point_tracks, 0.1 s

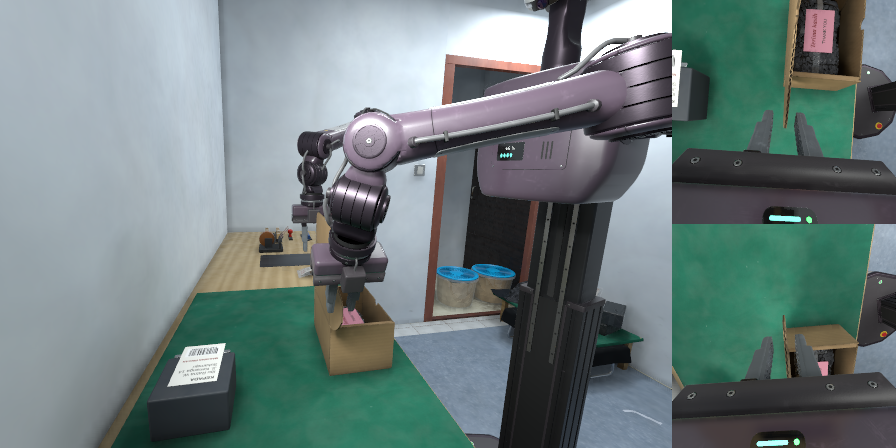R -70 65 868, -3 98 18, 98 -2 22, 26. L 8 138 524, -11 81 58, 98 -2 21, 25. Base. Camera 442, 3 -98 -18
0: (311.1, 204.3, 0.846)
1: (302.7, 246.0, 0.863)
2: (318.5, 245.5, 0.873)
10: (349.2, 250.4, 0.454)
11: (352.3, 301.5, 0.529)
12: (326.8, 303.5, 0.519)
base: (0.000, 0.000, 0.000)

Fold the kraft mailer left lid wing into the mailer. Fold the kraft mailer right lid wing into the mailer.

0: (311.4, 208.2, 0.848)
1: (302.9, 249.7, 0.865)
2: (318.6, 249.2, 0.875)
10: (348.7, 255.7, 0.461)
11: (351.7, 305.4, 0.536)
12: (326.6, 307.4, 0.526)
